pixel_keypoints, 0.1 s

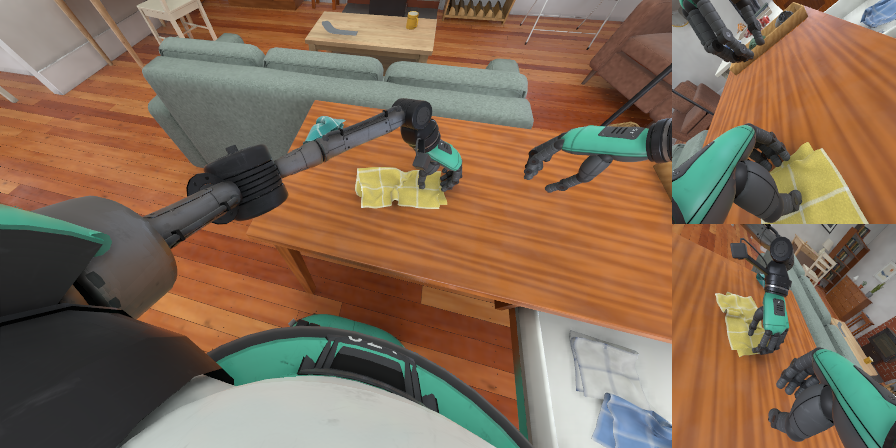R 411 -89 446, 0 44 90, -62 -70 35, 27, tips 15 26 125, 21 68 125, 4 67 125, -12 68 122, -27 70 109. L 258 -100 590, 5 49 87, -100 -5 9, 40, tips 15 -19 124, 21 -74 125, 4 -74 125, -13 -75 121, -28 -77 109. Base. Head 15 54. Camera 1276, -3 -48 -87

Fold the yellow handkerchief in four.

R769359500716444498692420502t500500500i500500500m500500500l500500500 L614390504583442504609443502t500500500i500500500m500500500r500500500l500500500 B500500500
